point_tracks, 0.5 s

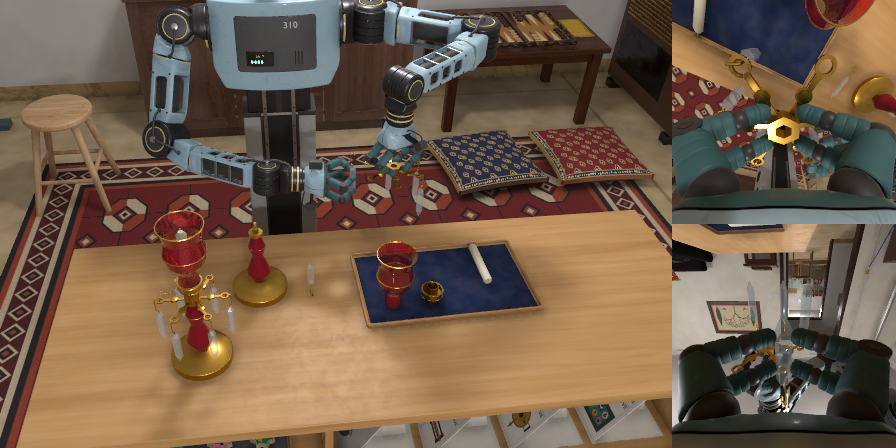R 57 -103 1574, 100 2 9, -6 -62 78, 12, tips 19 -14 108, 19 14 108, -19 14 108, -19 -14 108. L 132 -117 1522, -5 79 60, -83 31 -46, 21, tips 19 18 109, 19 -19 108, -19 -18 109, -19 18 109. Base. Camera 1118, 1 -78 -62
0: (308.4, 178.5, 1.563)
1: (359.3, 183.7, 1.562)
2: (358.2, 176.1, 1.586)
3: (0.019, -0.014, 0.108)
4: (0.019, 0.014, 0.108)
5: (-0.019, 0.014, 0.108)
6: (-0.019, -0.014, 0.108)
10: (397.5, 126.1, 1.449)
11: (385.0, 174.6, 1.512)
12: (399.1, 169.8, 1.531)
13: (0.019, 0.018, 0.109)
14: (0.019, -0.019, 0.108)
15: (-0.019, -0.018, 0.109)
16: (-0.019, 0.018, 0.109)
base: (0.000, 0.000, 0.000)

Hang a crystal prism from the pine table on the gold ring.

0: (317.3, 179.3, 1.569)
1: (367.7, 183.6, 1.570)
2: (367.1, 178.8, 1.586)
3: (0.019, -0.012, 0.106)
4: (0.019, 0.010, 0.106)
5: (-0.019, 0.010, 0.106)
6: (-0.019, -0.010, 0.105)
10: (397.3, 125.8, 1.449)
11: (387.6, 173.4, 1.515)
12: (396.6, 170.3, 1.528)
13: (0.019, 0.009, 0.103)
14: (0.019, -0.006, 0.100)
15: (-0.019, -0.006, 0.100)
16: (-0.019, 0.007, 0.101)
